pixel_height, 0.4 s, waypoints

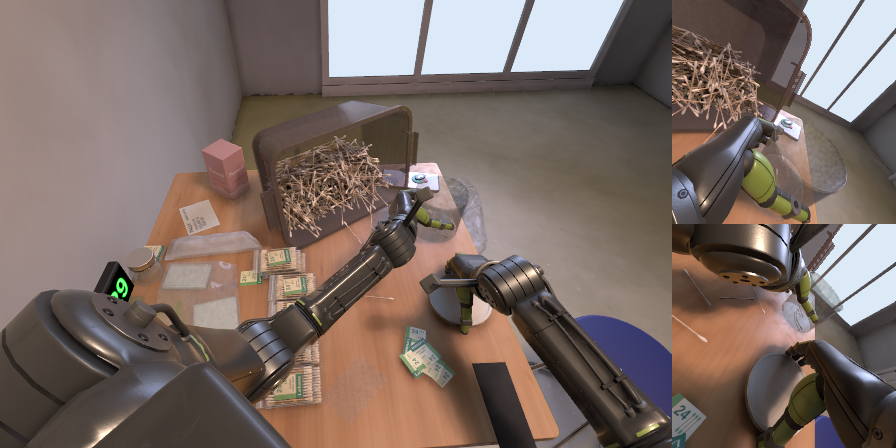R 237 593 394, 5 100 2, 5 -3 100, 96, tips 15 -24 117, 21 109 122, 4 111 122, -12 107 122, -28 104 102. L 215 543 596, 80 43 41, 46 0 -89, 96, tips 16 19 118, 21 -105 124, 4 -100 126, -12 -98 121, -28 -98 106. Camera 602, 0 71 71, 100 0 0

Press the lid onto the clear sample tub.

R456295011500500500500t499507502i500494503m500495502r500500500l500499501 L430207059500500500496t500490503i500511503m500500500r500500500l500500500
